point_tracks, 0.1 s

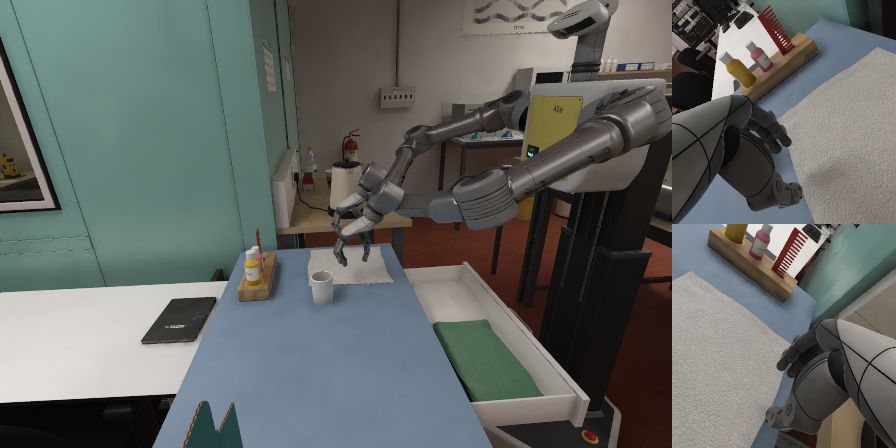R 49 28 1285, 9 93 37, -99 10 -1, 47, tips 13 19 134, 25 83 136, 6 82 136, -11 83 131. L 59 109 1077, 9 93 36, 99 -10 1, 47, tips 13 -19 134, 25 -82 135, 7 -82 135, -11 -83 132. Base. Camera 1381, -4 -93 -36
0: (345.5, 200.2, 1.241)
1: (356.7, 229.4, 1.285)
2: (339.1, 231.1, 1.285)
3: (0.013, 0.019, 0.134)
4: (0.025, 0.083, 0.136)
5: (0.006, 0.082, 0.136)
6: (-0.011, 0.083, 0.131)
10: (350.7, 222.1, 1.034)
11: (363.9, 256.1, 1.078)
12: (343.0, 258.3, 1.077)
13: (0.013, -0.019, 0.134)
14: (0.025, -0.082, 0.135)
15: (0.007, -0.082, 0.135)
16: (-0.011, -0.083, 0.132)
base: (0.000, 0.000, 0.000)

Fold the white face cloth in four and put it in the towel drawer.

0: (341.9, 210.2, 1.249)
1: (352.8, 239.1, 1.294)
2: (335.2, 240.6, 1.293)
3: (0.013, 0.019, 0.135)
5: (0.006, 0.082, 0.135)
6: (-0.011, 0.084, 0.131)
10: (346.0, 233.0, 1.046)
11: (358.7, 266.4, 1.090)
12: (338.0, 268.2, 1.089)
13: (0.014, -0.019, 0.134)
